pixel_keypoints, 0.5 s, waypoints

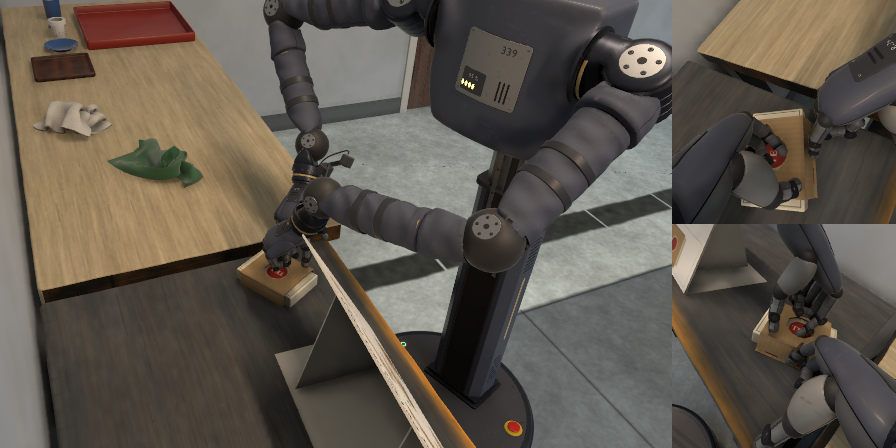R -59 51 1339, 21 89 41, -57 45 -69, 67, tips 15 -11 123, 16 97 126, 6 44 74, -10 40 66, -22 39 60. L -87 77 1258, 18 68 71, 97 -2 -22, 18, tips 15 -24 125, 15 -70 125, 6 -44 74, -10 -40 66, -22 -39 60. Camera 1639, 7 -80 -59

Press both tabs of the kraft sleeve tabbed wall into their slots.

R459461501483522501457551497t500499500i500508498m500500500r500500500l500500500 L446504506470563506449563506t500500500i501497502m500500500r500500500l500500500
